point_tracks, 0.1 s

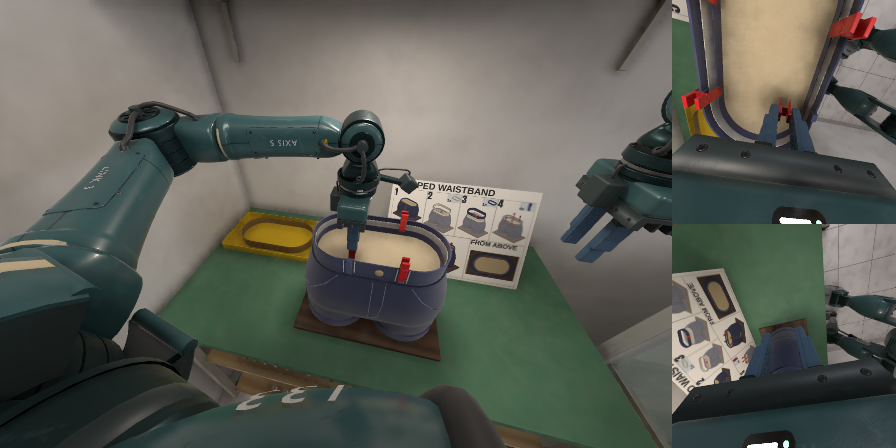R 388 33 356, -1 77 63, -21 62 -76, 32. L 36 33 459, -1 77 64, -22 63 -75, 16. Base. Head 25 40. Camera 611, 0 -77 -64
0: (646.6, 175.5, 0.280)
1: (569.9, 233.4, 0.375)
2: (589.8, 256.0, 0.336)
10: (356.5, 188.5, 0.382)
11: (350.9, 245.3, 0.446)
12: (353.9, 233.2, 0.473)
base: (0.000, 0.000, 0.000)
head: (0.436, 0.699)

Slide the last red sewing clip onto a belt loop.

0: (646.9, 175.6, 0.280)
1: (570.0, 233.5, 0.375)
2: (590.0, 256.0, 0.336)
10: (357.0, 176.1, 0.360)
11: (351.7, 234.9, 0.429)
12: (353.4, 228.1, 0.445)
head: (0.433, 0.699)
